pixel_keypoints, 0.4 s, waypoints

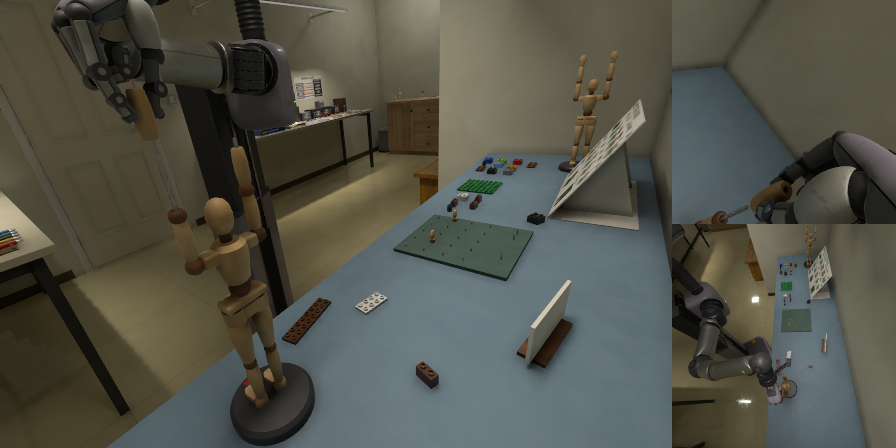R -170 -103 275, 19 92 34, -51 39 -77, 3, tips 12 29 105, 13 53 106, 6 37 57, -8 35 50. Base. Camera 1143, -12 -91 -40

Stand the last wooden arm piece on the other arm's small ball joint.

R245116513320337503299341516t500507498i501493497m500500500r500500500 B500500500
